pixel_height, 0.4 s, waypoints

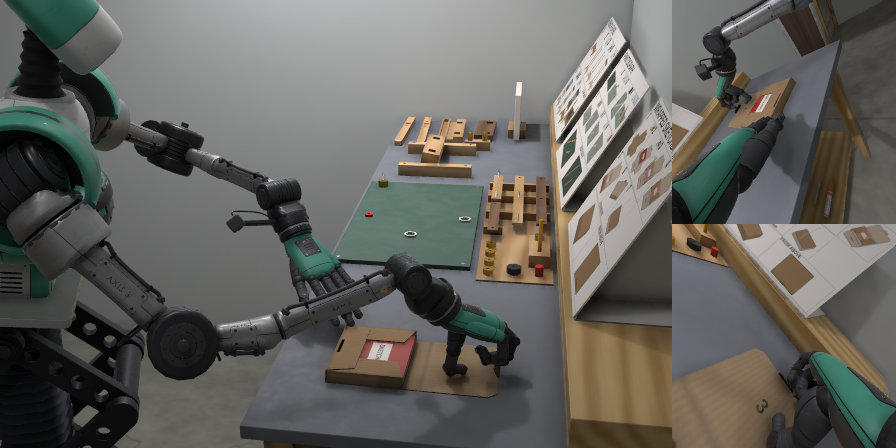R 210 719 1246, 10 99 2, 97 -11 21, 29, tips 16 16 107, 16 76 106, 6 44 74, -10 40 66, -21 39 60. L -58 719 1455, 5 100 -3, -56 5 82, 30, tips 56 -104 75, 27 -143 97, 5 -153 102, -18 -145 97, -40 -123 85. Base. Camera 724, -1 35 94, 100 2 0

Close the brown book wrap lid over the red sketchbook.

R475374000497500510500t499500500i500499501m500500501r500500500l500499501 L310316000504500504486t500500500i500499500m500516514r500500500l500500500 B500500500
